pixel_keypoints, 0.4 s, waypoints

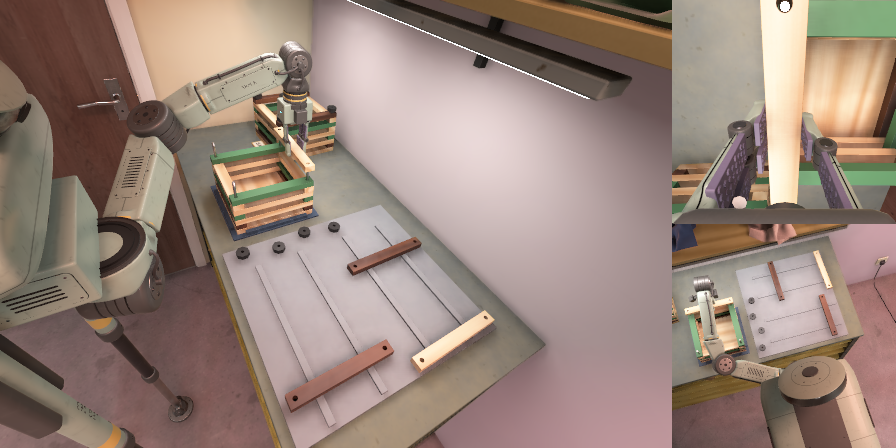R -124 -227 928, -10 71 69, -87 28 -41, 29. Base. Camera 674, 10 -72 -69

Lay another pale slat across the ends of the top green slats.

R458346528463399523451402528 B500500500
